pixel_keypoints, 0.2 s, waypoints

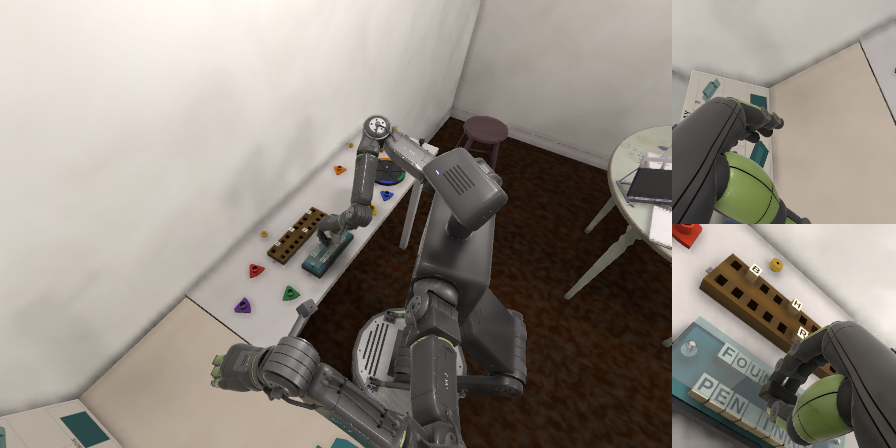R -27 63 1267, -1 64 77, -84 -42 33, 8, tips 15 37 123, 23 61 125, 5 60 125, -10 43 56, -22 42 51. L -156 288 681, 0 64 77, 94 25 -21, 96, tips 15 12 123, 21 -106 124, 4 -106 125, -13 -107 122, -28 -104 102. Base. Camera 1087, 0 -64 -77

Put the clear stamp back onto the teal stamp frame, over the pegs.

R491493503494527504489524501t501523490i499488496m500488495r500499500l500500500 L406687500446737500392706500 B500500500
